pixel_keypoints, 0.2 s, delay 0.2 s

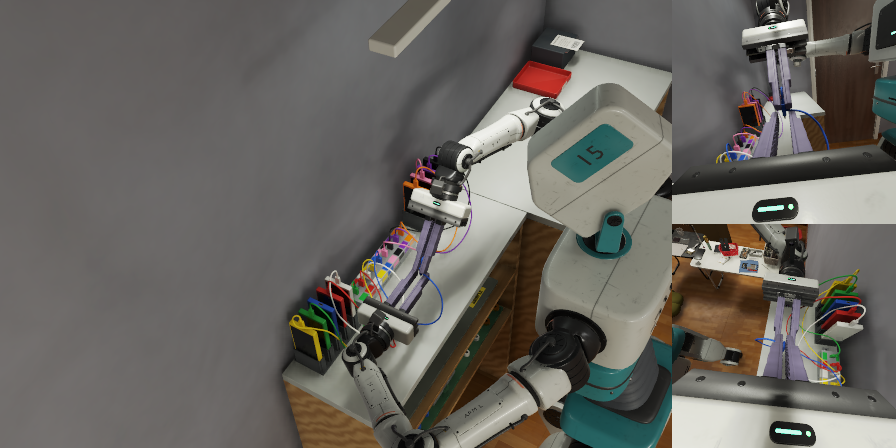R 191 96 1717, -27 94 21, -83 -34 45, 6. L 190 120 1737, 55 -65 53, 83 34 -44, 19. Base. Camera 1544, -11 -68 -72

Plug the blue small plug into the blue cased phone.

R599487500586564501579559499 L552638496588588495570577497 B500500500
